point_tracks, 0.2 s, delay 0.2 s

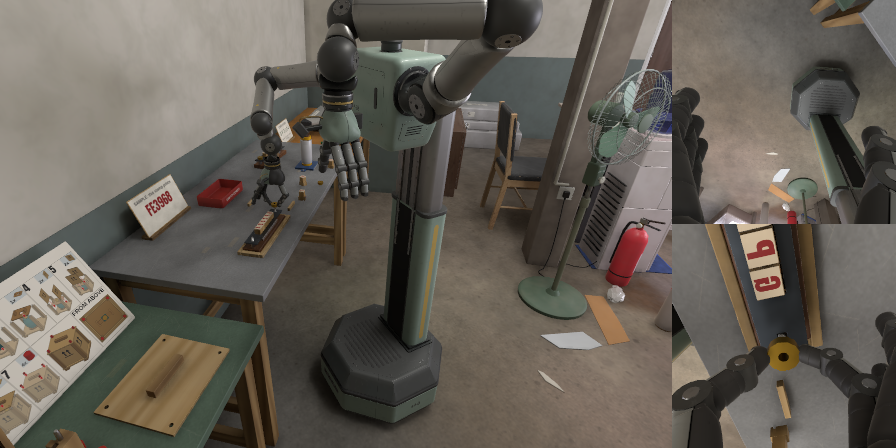R -239 -83 1495, -3 86 50, -94 -19 27, 20, tips 0 -20 144, 23 79 145, 0 18 145, -23 83 143. L 3 -99 823, 0 87 50, -45 -44 77, 126, tips 0 76 145, 23 -74 147, 0 -74 147, -23 -74 147. Base. Camera 757, 0 -87 -50
0: (271.8, 172.7, 1.434)
1: (278.1, 202.4, 1.489)
2: (268.8, 200.6, 1.500)
3: (0.000, -0.020, 0.144)
4: (0.023, 0.079, 0.145)
5: (0.000, 0.018, 0.145)
6: (-0.023, 0.083, 0.143)
10: (336.8, 120.5, 0.763)
11: (322.0, 165.5, 0.879)
12: (353.3, 189.6, 0.766)
13: (0.000, 0.076, 0.145)
14: (0.023, -0.074, 0.147)
15: (0.000, -0.074, 0.147)
16: (-0.023, -0.074, 0.147)
base: (0.000, 0.000, 0.000)

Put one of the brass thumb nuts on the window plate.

0: (272.0, 175.1, 1.438)
1: (276.5, 204.3, 1.495)
2: (270.7, 203.2, 1.502)
3: (0.000, 0.007, 0.130)
5: (0.000, -0.022, 0.121)
6: (-0.023, 0.082, 0.144)
10: (336.8, 120.5, 0.763)
11: (322.0, 165.5, 0.879)
12: (353.4, 189.5, 0.766)
